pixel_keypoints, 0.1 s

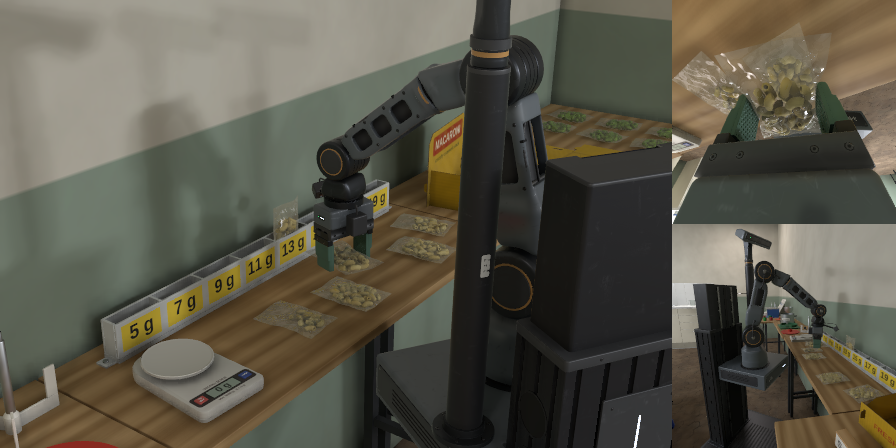R 14 57 1587, 1 92 39, 80 -24 55, 70. Base. Camera 758, 0 -92 -39

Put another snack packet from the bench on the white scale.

R484466477462568482505555472 B500500500
